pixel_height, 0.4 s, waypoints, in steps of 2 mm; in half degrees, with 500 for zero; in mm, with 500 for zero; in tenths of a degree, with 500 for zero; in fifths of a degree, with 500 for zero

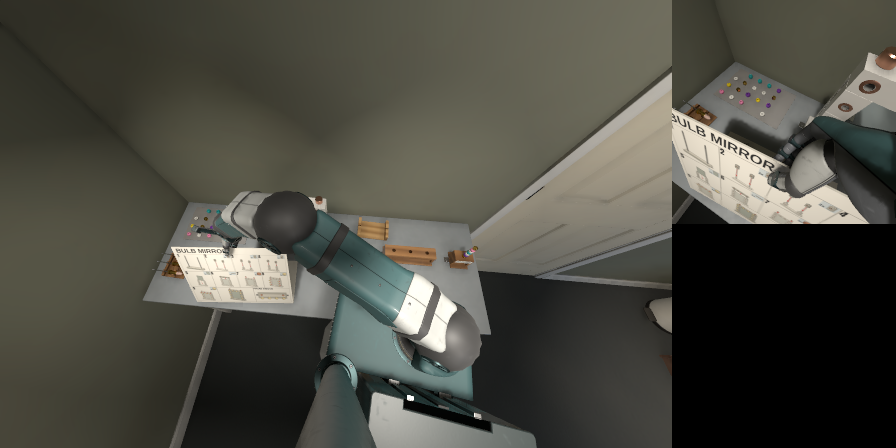R -394 773 302, -39 80 -45, 4 50 86, 11, tips 15 32 124, 21 59 126, 5 59 125. Base. Head 12 62. Camera 1028, 0 88 47, 100 0 0

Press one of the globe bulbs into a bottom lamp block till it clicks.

R228249127500500500519t500491500i500511499m499511500 B500500500
